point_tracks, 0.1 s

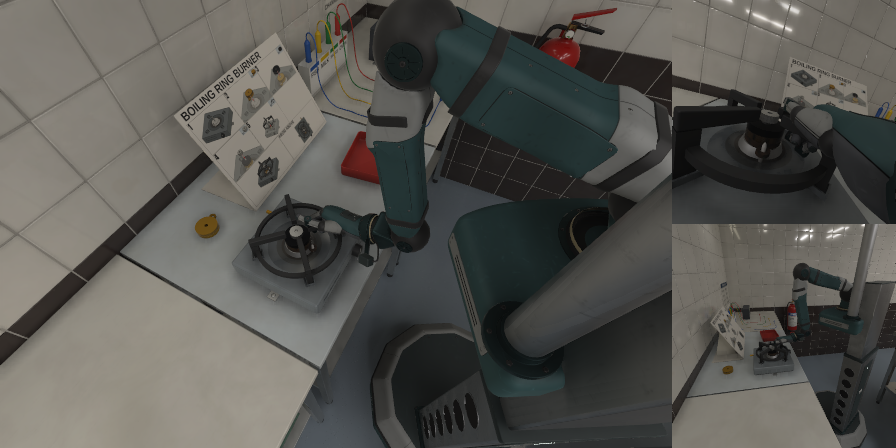R -51 34 774, -59 50 63, -58 -81 9, 0, tips 56 100 78, 22 51 78, 5 48 67. Base. Camera 705, -3 -58 -81
0: (344.5, 210.8, 0.698)
1: (315.9, 240.8, 0.773)
2: (311.1, 233.9, 0.775)
3: (0.056, 0.100, 0.078)
4: (0.022, 0.051, 0.078)
5: (0.005, 0.048, 0.067)
base: (0.000, 0.000, 0.000)

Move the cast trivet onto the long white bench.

0: (345.0, 210.7, 0.696)
1: (316.0, 240.7, 0.771)
2: (311.1, 233.8, 0.772)
3: (0.054, 0.100, 0.078)
4: (0.022, 0.049, 0.073)
5: (0.005, 0.050, 0.062)
